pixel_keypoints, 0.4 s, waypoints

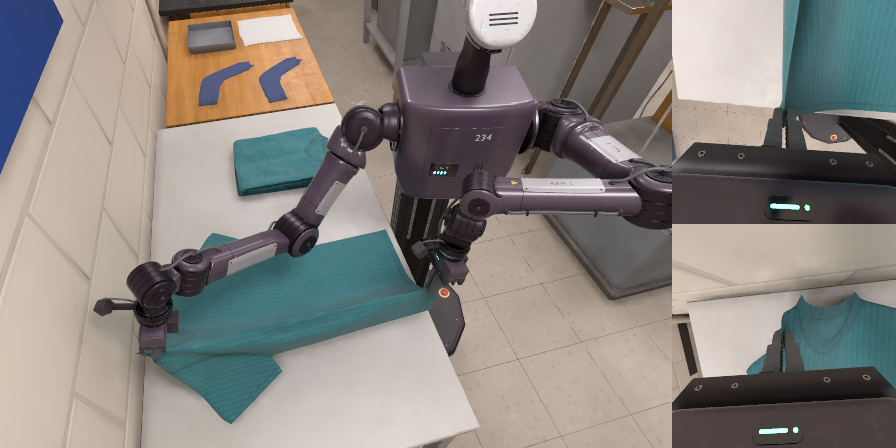R -383 270 863, -22 76 60, -25 -64 72, 4. L 227 150 961, -17 73 66, -24 -68 69, 4. Base. Camera 987, -1 -65 -76

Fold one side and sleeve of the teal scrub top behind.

R318629468318696461319678468 L619534468597582471603596464 B500500500
